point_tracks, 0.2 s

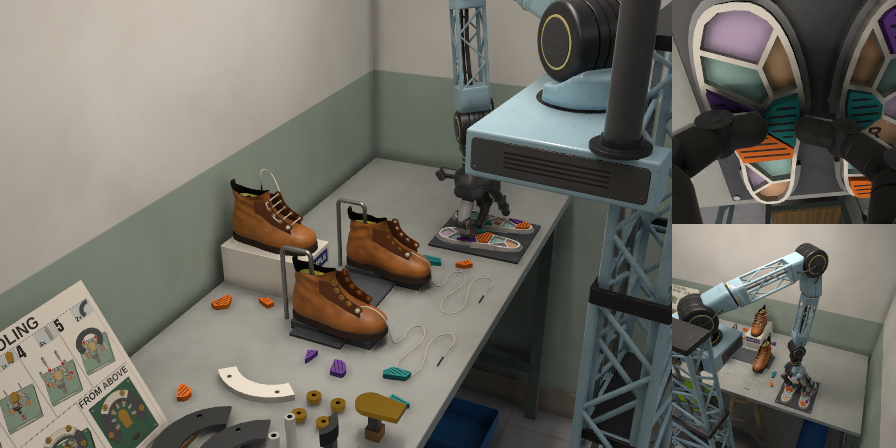R 350 14 1970, 10 88 46, 57 -43 70, 20, tips 0 -25 158, 30 113 167, 0 18 160, -30 114 166. Camera 945, -3 -89 -45
0: (473.9, 185.3, 1.915)
1: (471.1, 232.0, 1.956)
2: (478.1, 225.2, 1.984)
3: (0.000, -0.025, 0.158)
4: (0.030, 0.113, 0.167)
5: (0.000, 0.018, 0.160)
6: (-0.030, 0.114, 0.166)

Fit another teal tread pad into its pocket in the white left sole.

0: (473.9, 185.6, 1.915)
1: (472.4, 231.0, 1.962)
2: (476.8, 226.7, 1.979)
3: (0.000, -0.023, 0.157)
4: (0.030, 0.112, 0.167)
5: (0.000, 0.015, 0.159)
